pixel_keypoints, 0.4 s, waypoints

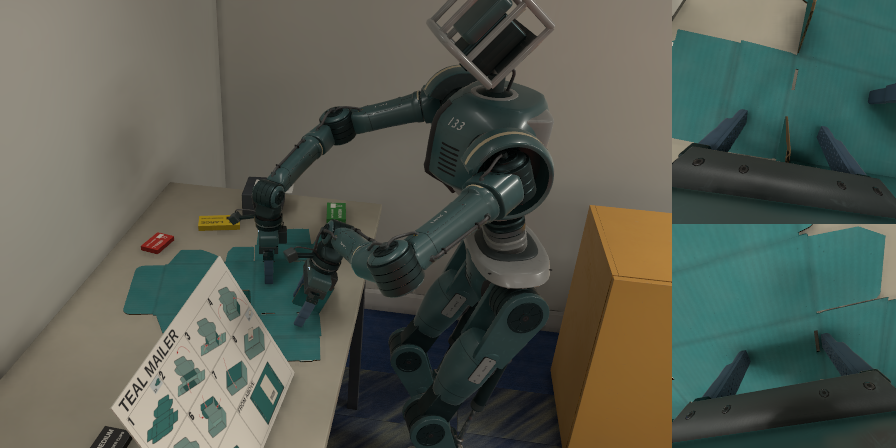R -170 109 1771, -4 87 49, -8 -49 87, 100. L -85 191 1615, -44 79 42, -7 -50 86, 98. Base. Camera 986, 3 -87 -49

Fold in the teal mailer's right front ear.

R433509504433590503433549506 L467568501445604503445652499 B500500500
